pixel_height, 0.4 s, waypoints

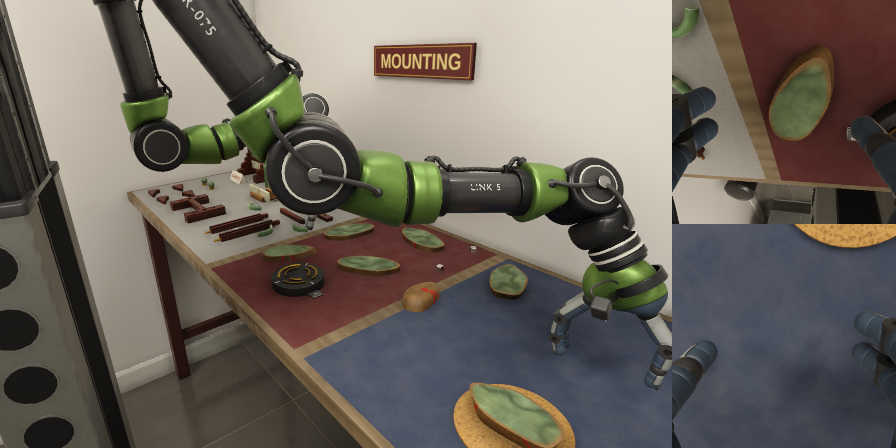R 353 411 490, -1 100 0, -73 -1 69, 93, tips 0 -55 145, 12 55 146, -12 55 146. L -94 378 1008, -24 97 7, 36 16 -92, 92, tips 0 55 145, 12 -54 147, -12 -54 147. Base. Camera 480, -1 38 93, 100 4 0

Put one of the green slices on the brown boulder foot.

R606360066500500500499t500500500i500500500m500500500 L303212102500501500501t500500501i500499500m500499500 B500510510
